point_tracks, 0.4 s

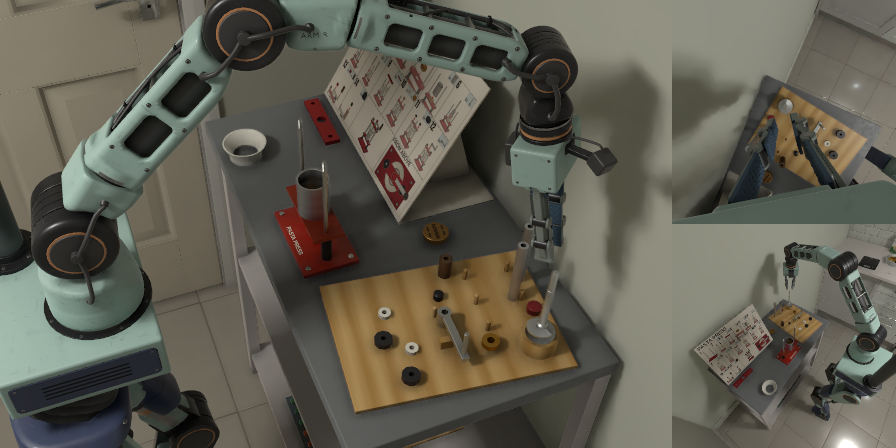R 295 22 1179, 18 76 62, -51 62 -61, 25. Base. Camera 1089, -1 -71 -71
0: (546.2, 169.7, 1.104)
1: (553.9, 229.0, 1.193)
2: (542.3, 249.5, 1.165)
base: (0.000, 0.000, 0.000)

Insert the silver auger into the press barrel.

0: (557.1, 181.5, 1.106)
1: (565.0, 239.8, 1.194)
2: (553.7, 260.6, 1.167)
